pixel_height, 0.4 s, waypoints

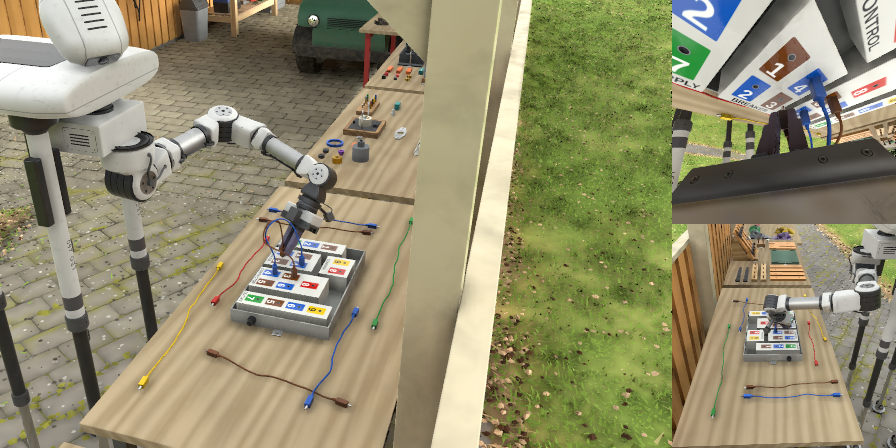R -120 933 1543, -44 79 -42, 69 0 -72, 12. Base. Camera 1026, 1 48 88, 100 -2 0

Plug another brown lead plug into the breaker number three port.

R285251084504500495488 B500500500
